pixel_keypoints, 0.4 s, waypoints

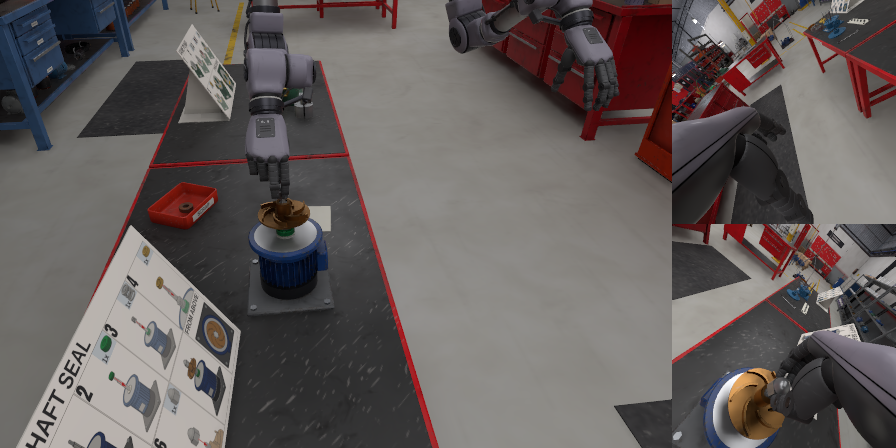R -107 -69 941, 0 83 56, 12 56 -82, 20, tips 14 29 124, 22 65 125, 5 63 125, -12 43 56, -28 40 51. L 513 -278 1058, 1 83 56, -31 -53 79, 96, tips 15 12 123, 26 -105 124, 5 -106 125, -16 -106 122, -40 -102 103. Base. Camera 1520, -1 -83 -56

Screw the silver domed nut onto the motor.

R439358500444439493444450507t504524491i499485495m500489495r500499501l501499502 L750222501 B500500500
